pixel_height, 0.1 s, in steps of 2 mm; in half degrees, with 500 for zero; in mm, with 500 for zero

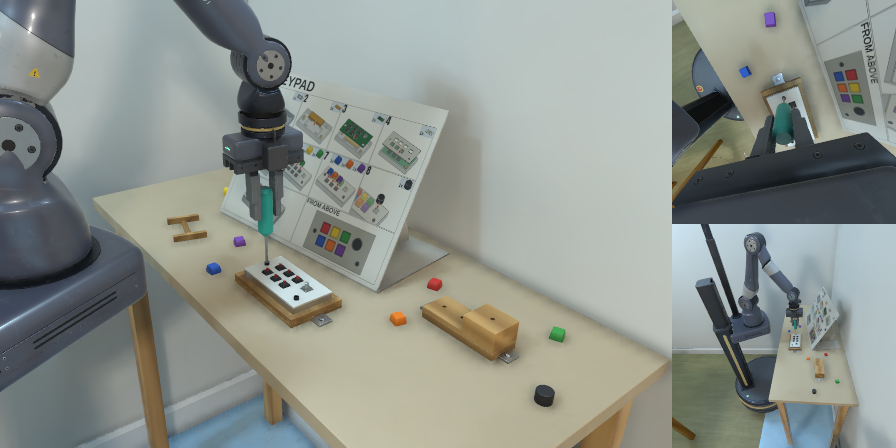R -103 383 856, -1 100 0, 83 1 56, 24. Camera 1308, 1 43 90, 100 -1 0

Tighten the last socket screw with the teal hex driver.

R264210461499556500477
